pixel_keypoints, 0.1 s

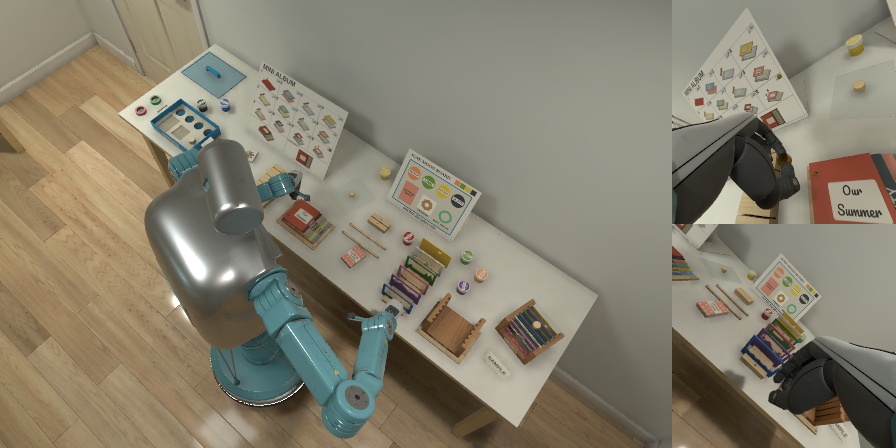R 158 290 1519, -1 49 87, 61 -69 39, 11, tips 15 33 125, 22 60 126, 4 60 125. L -144 -117 1834, -1 49 87, -19 86 -48, 5, tips 17 -33 106, 18 -60 108, 7 -45 64. Base. Camera 2438, 1 -49 -87

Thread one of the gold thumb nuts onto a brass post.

R555620500547648499554634501t500499500i500500500m500500500 L460434513461464514462459511t501499498i501503498m500500500 B500500500
